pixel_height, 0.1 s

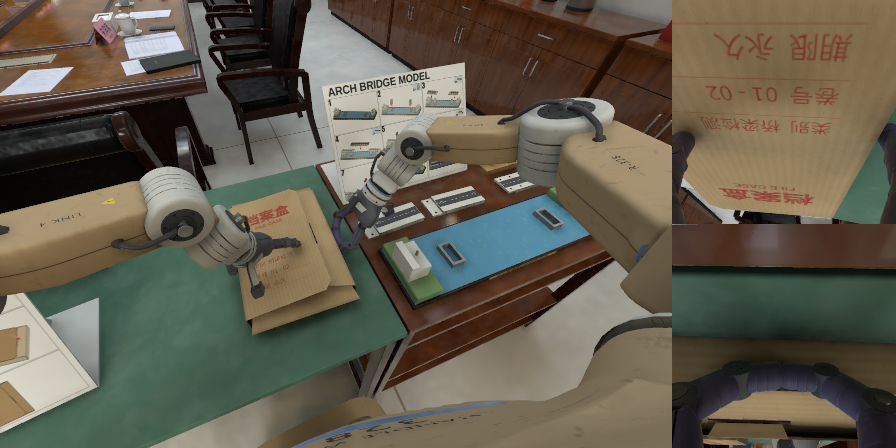R 0 538 411, -54 82 -20, 34 0 -94, 0, tips 0 -7 129, 0 3 129. L -152 507 347, 4 88 47, -92 22 -34, 126, tips 0 75 146, 0 -73 147. Base. Head -23 49. Camera 561, 0 75 66, 100 0 0

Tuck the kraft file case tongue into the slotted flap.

R335242023t500516488i500476480 L265256054500500500500t500499500i500499500 B500500500
